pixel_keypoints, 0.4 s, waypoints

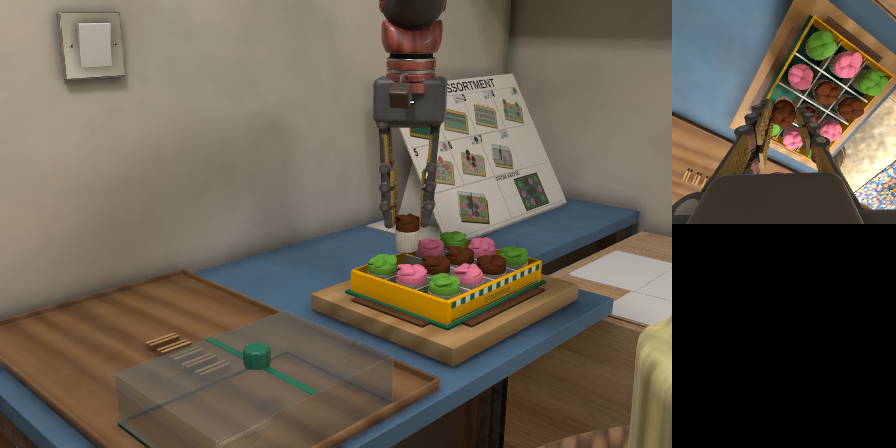R 98 -18 998, 1 96 28, 98 5 -20, 32. Camera 393, 0 -96 -28

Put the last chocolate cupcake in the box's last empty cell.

R571390510553516509587519510
